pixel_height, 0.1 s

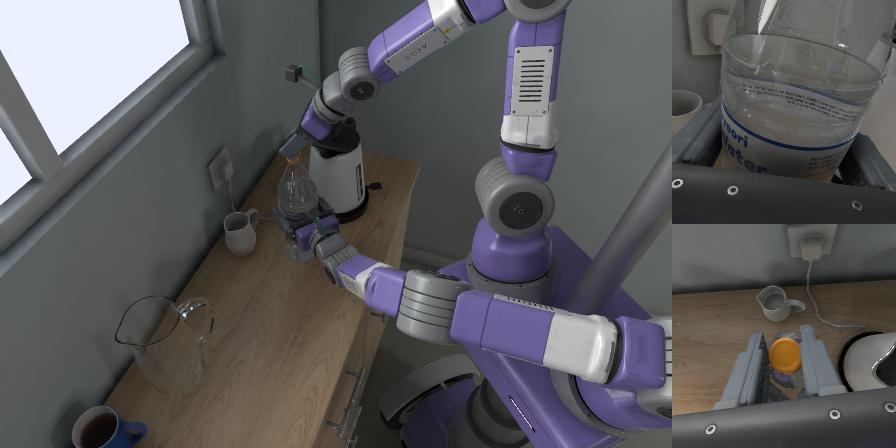R -91 620 772, -59 79 14, 23 -1 97, 30. L -92 807 782, -49 11 86, 87 0 50, 90. Camera 951, 0 74 67, 100 0 0

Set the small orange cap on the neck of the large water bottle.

R290145330500500500470 L296206144500500500490
